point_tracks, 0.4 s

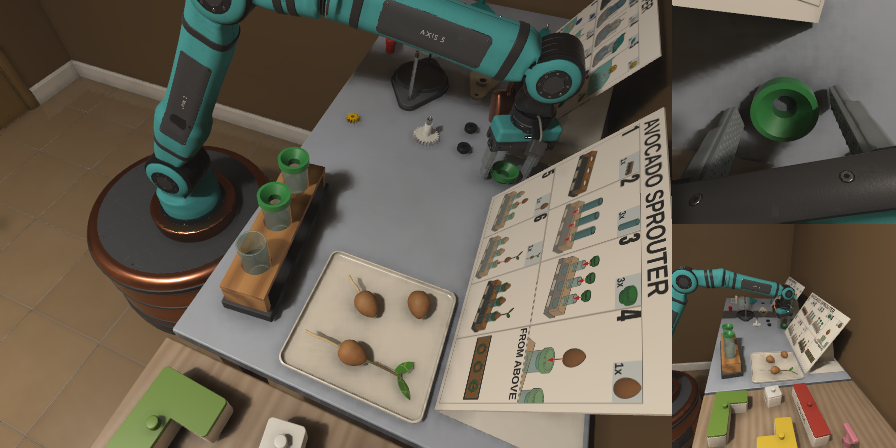R 338 -108 819, 0 60 80, -100 3 -3, 74. Camera 1474, 1 -60 -80
0: (527.5, 121.0, 0.723)
1: (527.8, 168.4, 0.820)
2: (481.4, 169.6, 0.818)

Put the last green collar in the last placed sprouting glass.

0: (526.6, 123.4, 0.726)
1: (526.9, 170.1, 0.824)
2: (480.7, 171.4, 0.821)
